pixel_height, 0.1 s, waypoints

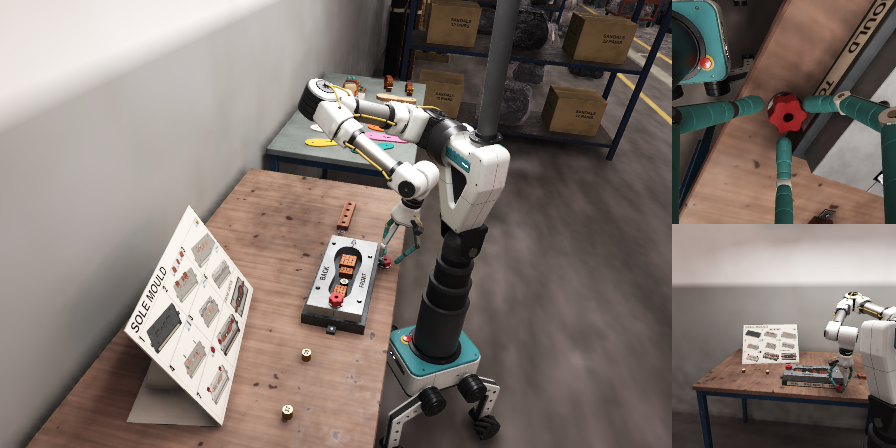R 217 868 1160, -19 98 4, -96 -19 20, 42, tips 0 -28 199, 23 14 199, -23 13 199. Base. Camera 900, 4 55 84, 100 -7 0

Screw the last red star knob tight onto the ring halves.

R387260020499500500501t500501500i500500500m500500500 B500500500
